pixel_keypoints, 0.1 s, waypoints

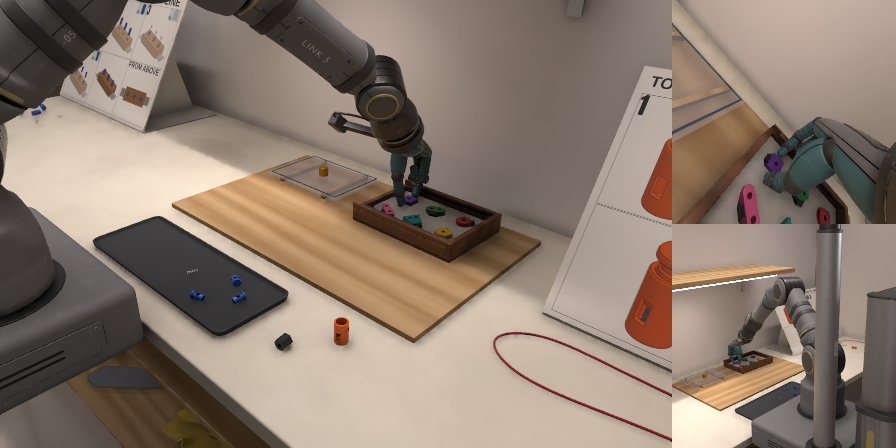R 114 -45 883, -1 88 47, 67 -34 66, 15, tips 13 19 104, 13 57 105, 6 37 53. Base. Camera 1165, 1 -88 -47

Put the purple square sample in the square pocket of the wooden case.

R577343500564460499579449502t500499500i500502500m500500500 B500500500
